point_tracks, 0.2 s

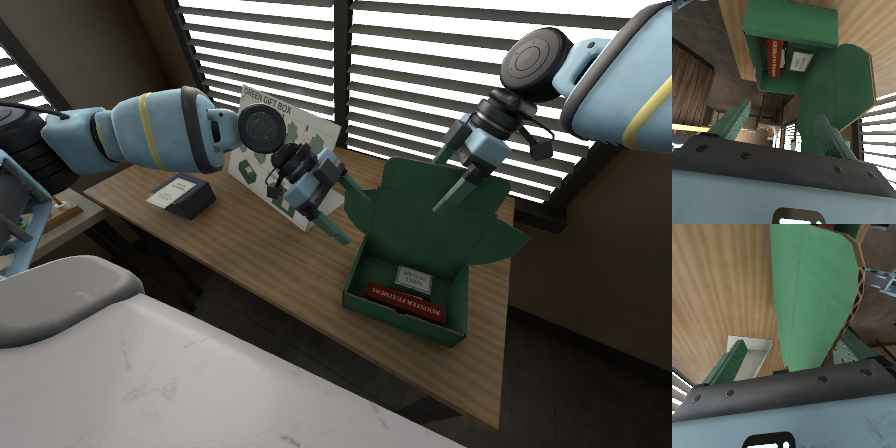R 186 -66 450, -39 66 65, -13 65 -75, 110. L 32 -11 443, 70 64 32, 41 -73 55, 89. Base. Head 22 48. Camera 539, 0 -67 -74
0: (485.8, 128.9, 0.373)
1: (429.5, 170.4, 0.499)
2: (441.9, 208.8, 0.402)
10: (304.5, 170.3, 0.405)
11: (363.0, 197.1, 0.473)
12: (340.7, 239.5, 0.414)
base: (0.000, 0.000, 0.000)
head: (0.383, 0.839)

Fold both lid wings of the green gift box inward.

0: (484.1, 139.7, 0.366)
1: (428.1, 176.4, 0.494)
2: (438.9, 219.6, 0.402)
10: (292.8, 155.6, 0.423)
11: (359.4, 173.8, 0.471)
12: (336.1, 217.4, 0.414)
